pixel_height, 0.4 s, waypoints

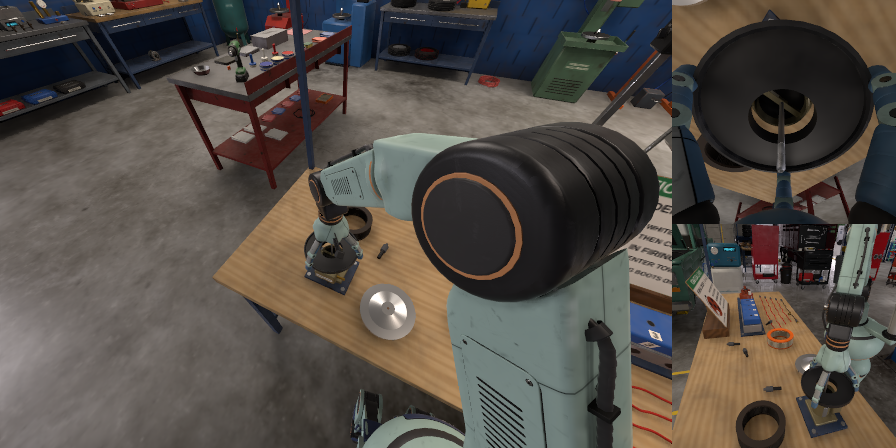R -15 569 357, -1 100 1, -96 -1 28, 142, tips 0 -87 143, 74 43 144, -74 43 144. Base. Camera 709, 0 78 62, 100 0 0

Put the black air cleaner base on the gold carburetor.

R331251119500500501500t500525507i468480508m531479508 B500500500
